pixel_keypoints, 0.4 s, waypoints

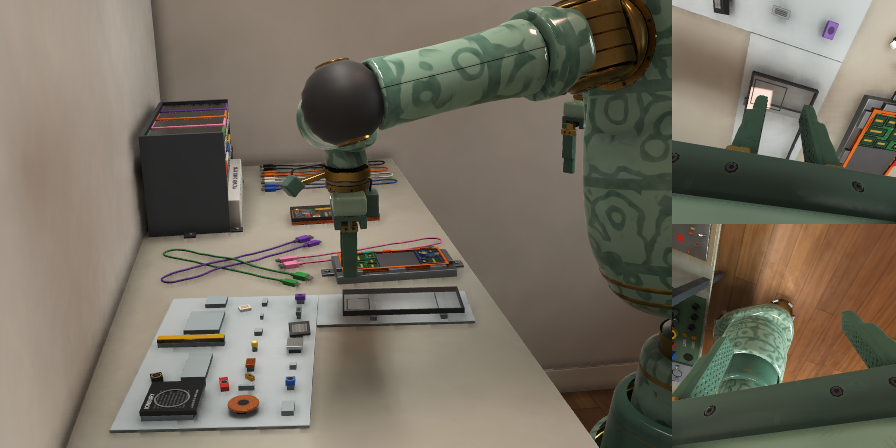R 486 -122 1606, 4 95 30, 76 -22 61, 110. L 20 61 1258, 3 95 31, -6 -31 95, 34. Base. Camera 1285, -3 -95 -31

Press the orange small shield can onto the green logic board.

R752313500 L445489401451601406449624402
